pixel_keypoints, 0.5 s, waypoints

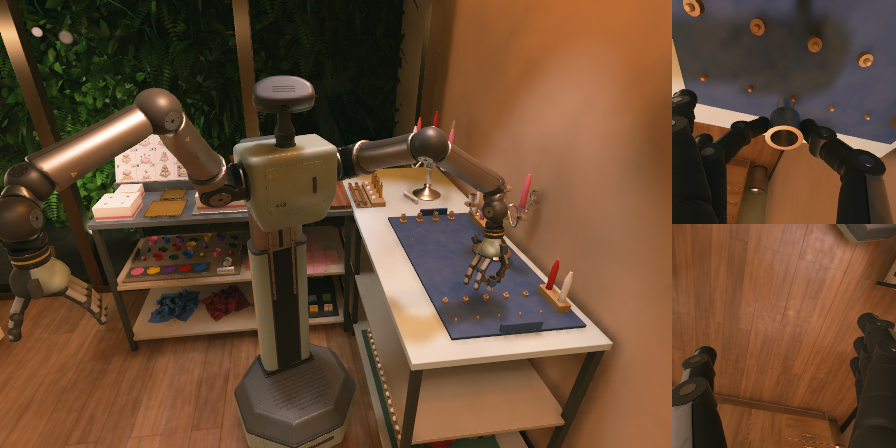R -551 196 790, -1 88 48, 89 -21 40, 126, tips 0 -75 145, 23 74 147, 0 74 147, -23 74 147. L 512 182 1296, 6 97 24, 95 -13 29, 25, tips 0 23 144, 23 -83 143, 0 -20 146, -23 -78 145. Base. Camera 914, 1 -88 -48

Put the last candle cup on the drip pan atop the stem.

R204572500181662500266628500 L650478531654526534649531531t500491497i500506502m500514495r500500500 B500500500
